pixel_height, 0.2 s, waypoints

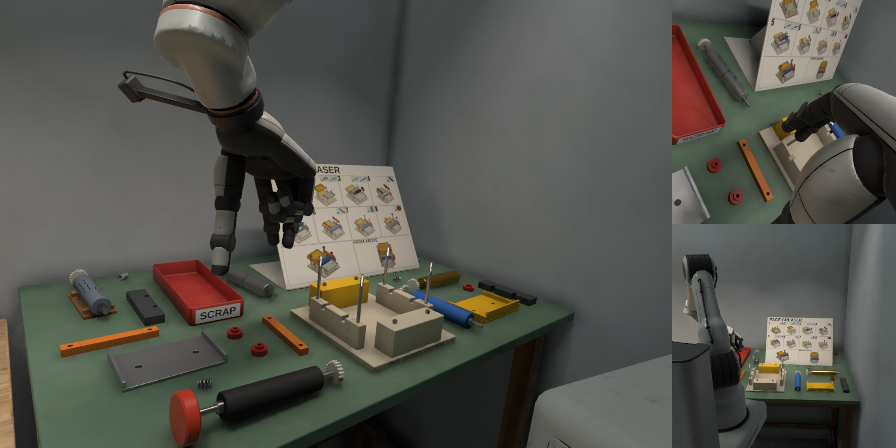R -103 164 581, 4 100 0, 34 -1 94, 136, tips 21 -16 175, 34 148 177, 9 149 178, -14 57 94, -30 55 85. Base. Camera 335, 2 20 98, 100 -8 0

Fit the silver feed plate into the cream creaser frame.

R228271134500518500500t500500500r500500500l500500499 B500500500
